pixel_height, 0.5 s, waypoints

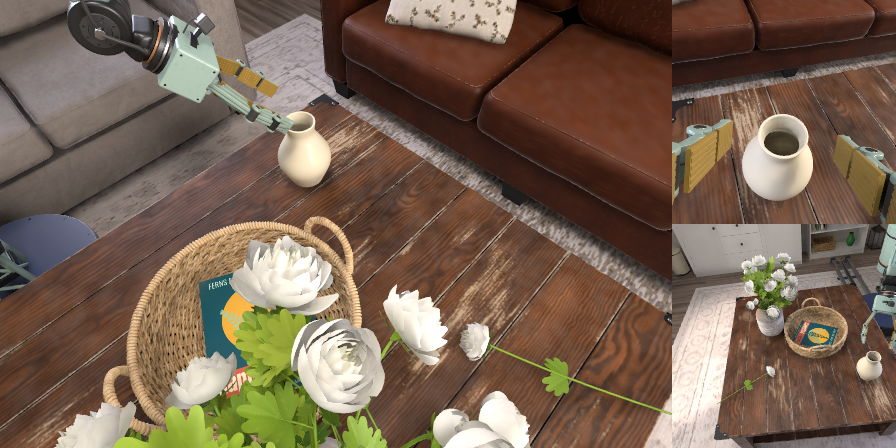R -152 531 675, 67 71 23, 33 0 -94, 120. Base. Camera 780, -3 83 56, 100 4 0

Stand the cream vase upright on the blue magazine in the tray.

R298123184500500500474
